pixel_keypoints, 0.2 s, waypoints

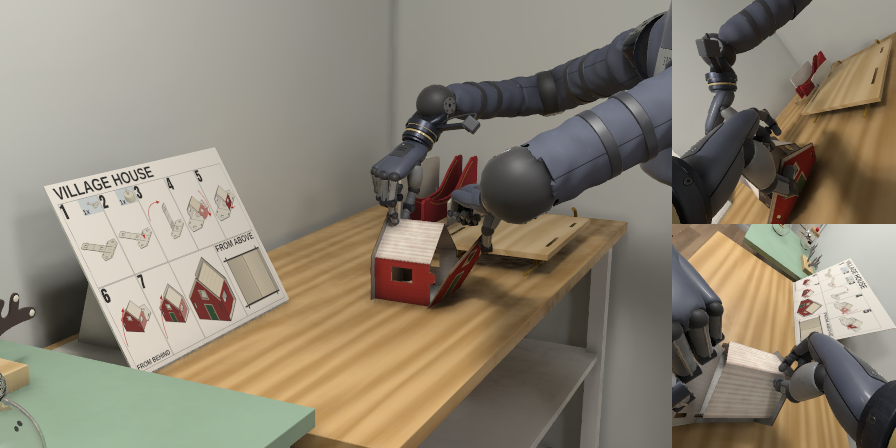R 116 -12 1731, -1 97 22, -73 14 -66, 3, tips 14 34 124, 16 59 125, 7 44 66, -10 42 59, -21 41 53. L 244 19 1691, -14 74 65, 24 66 -71, 33, tips 15 -13 109, 16 -80 111, 6 -44 74, -10 -40 66, -21 -39 60. Base. Camera 520, 0 -97 -23

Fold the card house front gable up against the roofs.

R564394501566491500560494502t502504499i501497499m500500502r500500500l501500502 L641425502628515507620487503t499499500i500500500m500500500r500500500l500500499 B500500500
